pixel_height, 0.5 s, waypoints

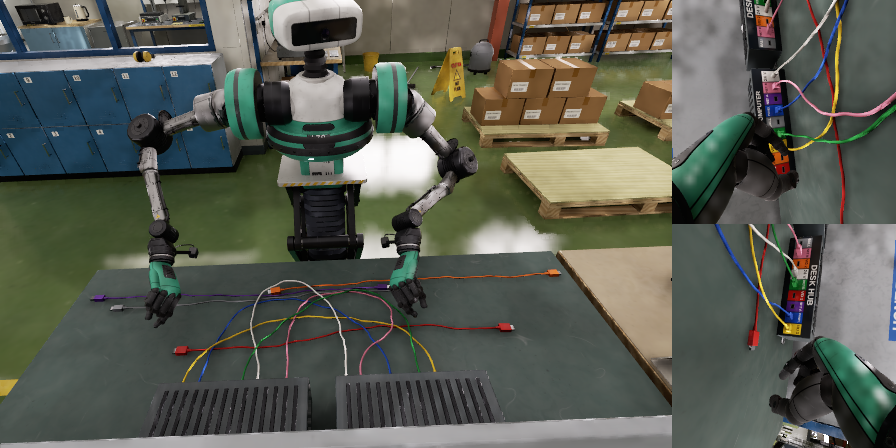R -478 712 599, -46 67 -58, 77 -3 -64, 12, tips 15 28 124, 15 66 125, 7 44 74, -10 40 66, -21 39 60. L 180 711 614, 49 70 -51, 72 0 70, 12, tips 15 -28 124, 15 -66 125, 7 -43 74, -10 -40 66, -22 -39 59. Base. Camera 795, -2 59 81, 100 3 0

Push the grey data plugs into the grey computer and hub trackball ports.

R130301070504565498501t500499500i500500501m500500500r500500500l500500500 L408287070500435499501t500500500i500500500m500500500r500500500l500500500 B500500500
